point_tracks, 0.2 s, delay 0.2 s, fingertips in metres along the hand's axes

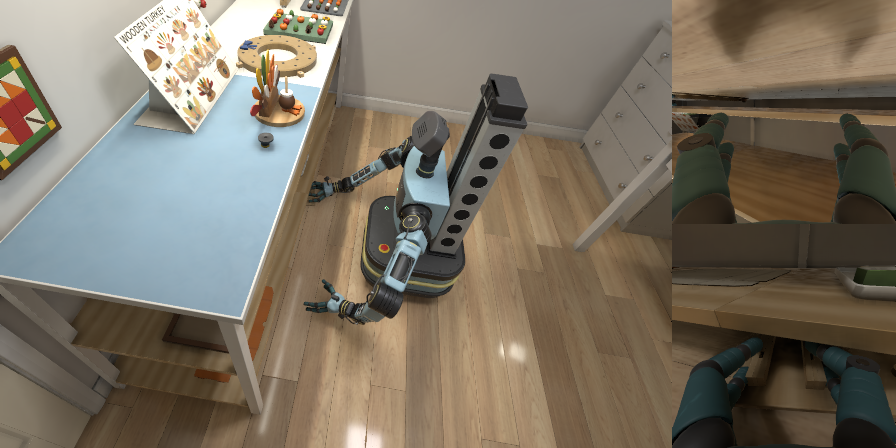R -148 -175 2033, -98 20 3, -14 -76 64, 43, tips 19 -30 131, 19 30 131, -19 49 131, -19 -45 132. L -83 307 1552, -82 -23 52, -54 61 -58, 112, tips 19 66 131, 19 -66 131, -19 -66 131, -19 66 131. Base. Camera 1468, 8 -65 -75
0: (329.5, 187.5, 2.030)
1: (309.2, 195.9, 2.013)
2: (308.2, 188.0, 2.054)
3 thumb: (0.019, -0.030, 0.131)
4 index: (0.019, 0.030, 0.131)
5 middle: (-0.019, 0.049, 0.131)
6 ring: (-0.019, -0.045, 0.132)
10: (338.7, 304.1, 1.489)
11: (306.7, 305.6, 1.513)
12: (324.3, 283.5, 1.590)
13 thumb: (0.019, 0.066, 0.131)
14 index: (0.019, -0.066, 0.131)
15 middle: (-0.019, -0.066, 0.131)
16 ring: (-0.019, 0.066, 0.131)
base: (0.000, 0.000, 0.000)

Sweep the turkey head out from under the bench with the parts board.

0: (329.5, 187.6, 2.027)
1: (309.5, 196.7, 2.007)
2: (308.0, 188.8, 2.047)
4 index: (0.019, 0.031, 0.131)
5 middle: (-0.019, -0.009, 0.115)
6 ring: (-0.019, 0.009, 0.115)
